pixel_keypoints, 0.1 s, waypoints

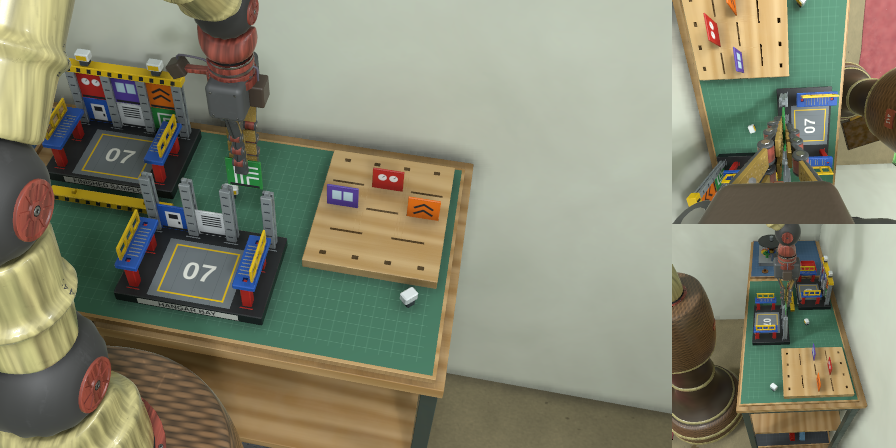R -143 -96 1214, -1 65 76, -20 75 -63, 3. Base. Camera 1094, 1 -65 -76

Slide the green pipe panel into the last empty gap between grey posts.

R398322504408404503405417505 B501500500
